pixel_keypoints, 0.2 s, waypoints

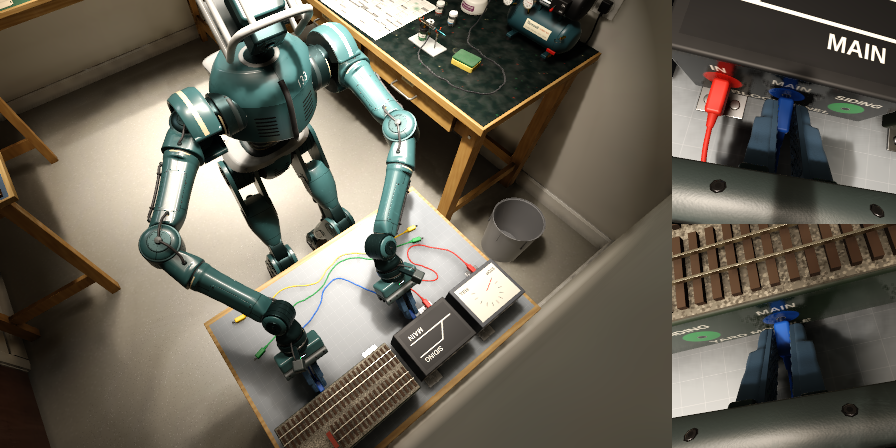R -43 381 951, 40 84 37, -82 51 -28, 12. L 193 228 1035, 41 83 37, -79 53 -30, 12. Base. Camera 1057, -3 -52 -86

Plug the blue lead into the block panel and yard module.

R463688495488740492481747495 L560581495574638495579631492 B500500500
